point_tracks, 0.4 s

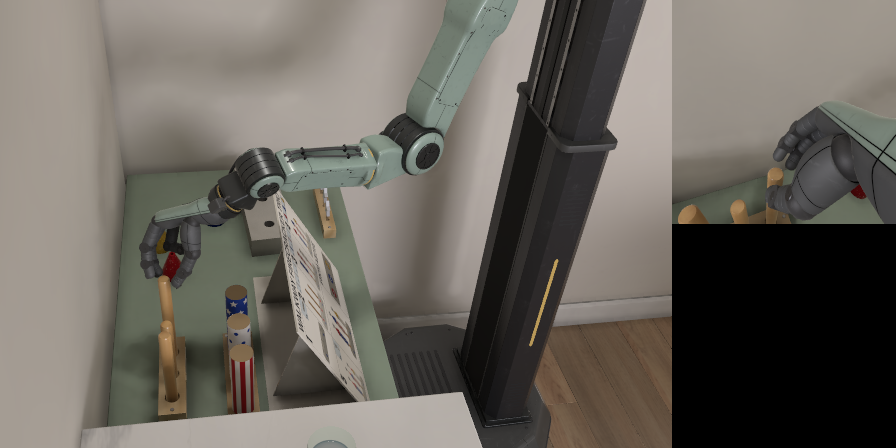R -308 89 1402, -27 94 20, -88 -33 35, 32, tips 19 31 149, 31 81 150, 8 82 150, -13 48 80. Base. Camera 1195, 5 -78 -63
0: (180.3, 209.8, 1.378)
1: (176.6, 277.3, 1.393)
2: (153.7, 267.4, 1.411)
3: (0.019, 0.031, 0.149)
4: (0.031, 0.081, 0.150)
5: (0.008, 0.082, 0.150)
6: (-0.013, 0.048, 0.080)
base: (0.000, 0.000, 0.000)

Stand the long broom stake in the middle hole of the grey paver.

0: (180.5, 234.8, 1.406)
1: (174.8, 299.7, 1.423)
2: (157.4, 291.9, 1.438)
3: (0.019, 0.037, 0.149)
4: (0.031, 0.075, 0.150)
5: (0.008, 0.077, 0.150)
6: (-0.013, 0.049, 0.080)
